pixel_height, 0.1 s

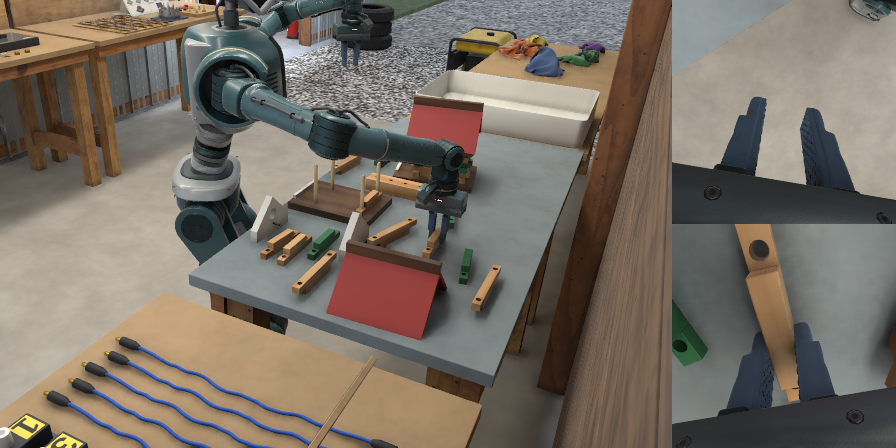R 268 703 1289, 0 100 0, -90 1 44, 17. L 61 454 1986, 0 100 2, -94 0 -35, 28. Base. Camera 736, 2 47 89, 100 -4 0

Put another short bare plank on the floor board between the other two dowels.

R433216079500500501483 L349061282 B500500500
